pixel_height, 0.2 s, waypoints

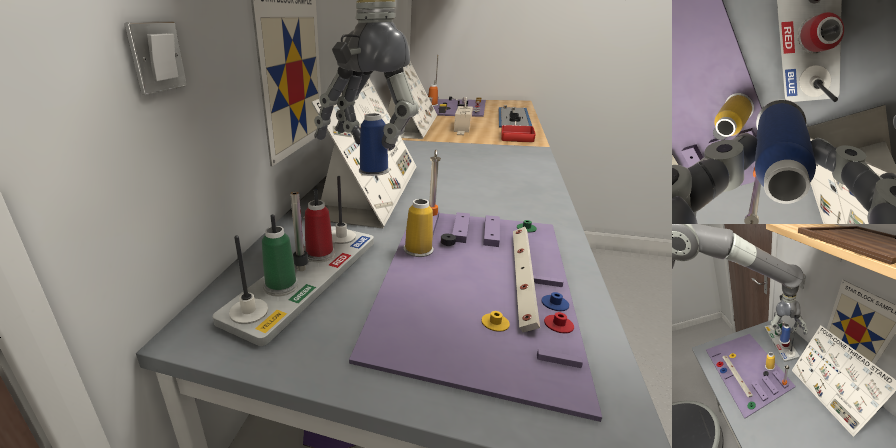R 58 174 708, -2 100 1, -77 -2 63, 38, tips 0 -32 175, 30 96 175, 0 30 178, -30 96 176. Base. Camera 404, -2 44 90, 100 4 0

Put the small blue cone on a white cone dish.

R347131231501494501486t500513496i500499501m500480494r500499500
